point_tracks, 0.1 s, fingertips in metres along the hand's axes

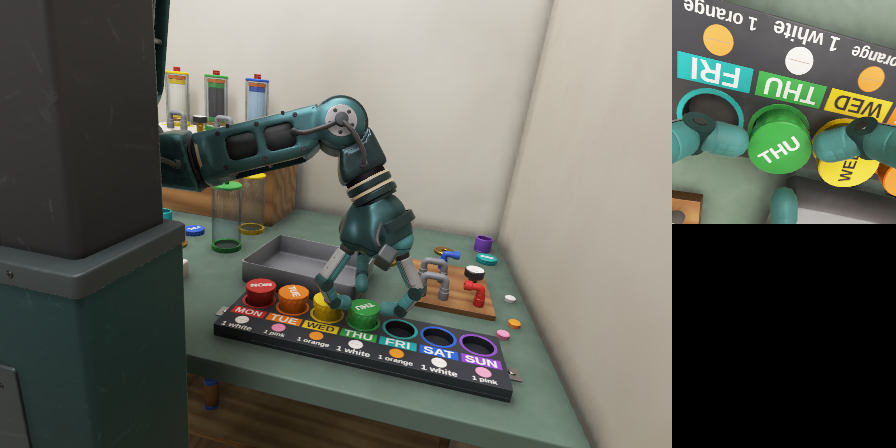R 37 112 548, -13 92 37, -87 -29 41, 46, tips 0 -34 137, 26 15 135, -26 15 135. Base. Camera 317, 9 -95 -31
0: (375.6, 224.4, 0.503)
1: (382.9, 312.3, 0.535)
2: (340.9, 294.9, 0.562)
3 thumb: (0.000, -0.034, 0.137)
4 index: (0.026, 0.015, 0.135)
5 middle: (-0.026, 0.015, 0.135)
base: (0.000, 0.000, 0.000)

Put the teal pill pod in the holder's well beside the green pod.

0: (369.8, 198.1, 0.522)
1: (372.5, 283.9, 0.556)
2: (330.7, 269.0, 0.574)
3 thumb: (0.000, -0.032, 0.136)
4 index: (0.027, 0.015, 0.135)
